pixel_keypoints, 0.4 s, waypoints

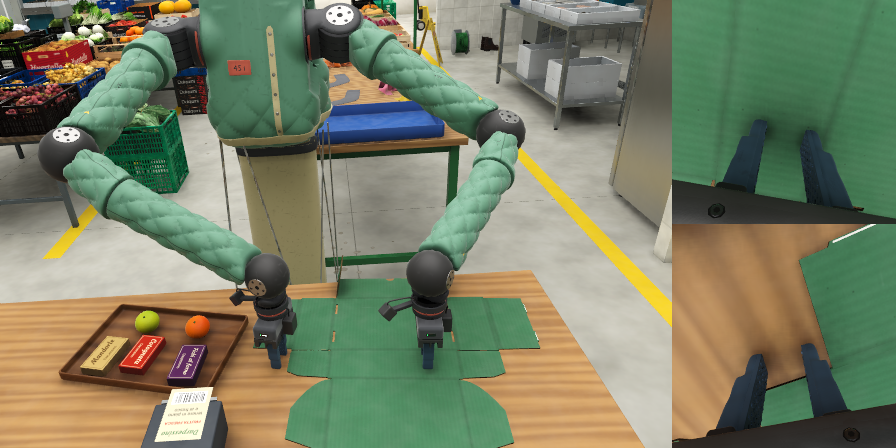R -122 282 1096, 6 88 48, 22 -48 85, 30. L 189 275 1067, 6 87 48, 7 -48 87, 30. Base. Camera 778, -6 -88 -48

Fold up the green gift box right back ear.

R441630497444708500452684499 L591632504588688504590713504 B500500500
